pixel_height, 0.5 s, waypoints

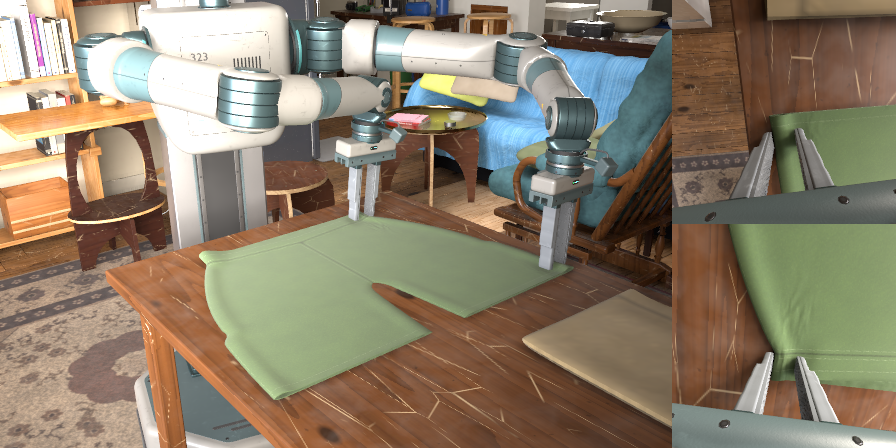R 38 552 1443, -9 100 2, -80 -6 -59, 31. L 377 553 1176, -5 100 -3, -76 -6 -65, 31. Base. Camera 567, -1 37 93, 100 3 0

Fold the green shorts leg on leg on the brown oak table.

R358213013501500500484 L550260013500500500484 B500500500
